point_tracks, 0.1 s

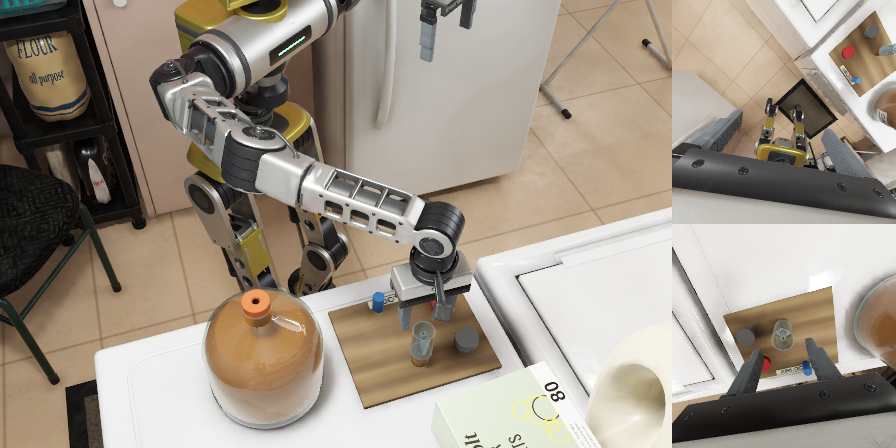R 141 145 1128, 1 66 75, -96 22 -18, 58. L 187 -315 1203, 1 66 75, -63 59 -51, 110. Camera 1085, -1 -66 -75
0: (431.5, 268.5, 1.038)
1: (447.4, 309.1, 1.136)
2: (400.9, 321.0, 1.121)
10: (454.3, -30.5, 1.113)
11: (424.3, 53.7, 1.169)
12: (466.7, 18.7, 1.236)

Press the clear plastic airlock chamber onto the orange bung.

0: (431.6, 270.8, 1.042)
1: (447.7, 311.2, 1.139)
2: (401.4, 323.1, 1.125)
10: (454.2, -30.5, 1.113)
11: (424.3, 53.7, 1.169)
12: (466.6, 18.7, 1.236)
